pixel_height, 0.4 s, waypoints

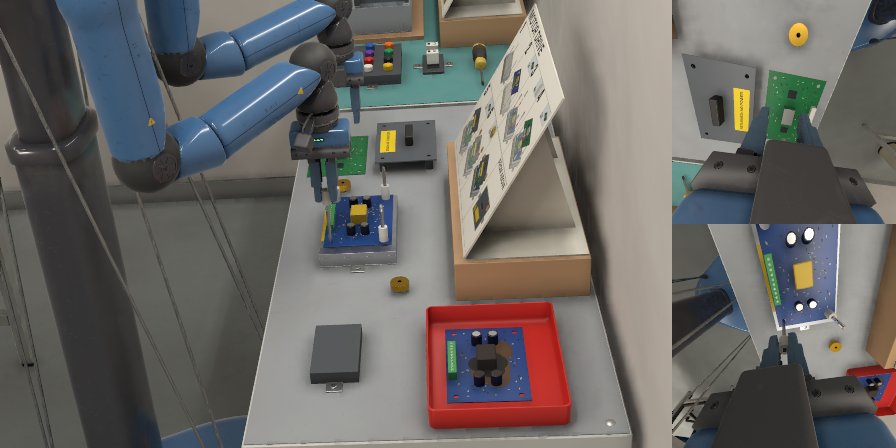R -93 857 1644, 0 100 0, 100 0 -6, 14. L -65 880 2001, 0 100 -1, -100 0 6, 42. Base. Camera 987, -4 49 87, 100 9 0

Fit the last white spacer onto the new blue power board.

R325191130500500500486 L338132052501500500500 B500500500
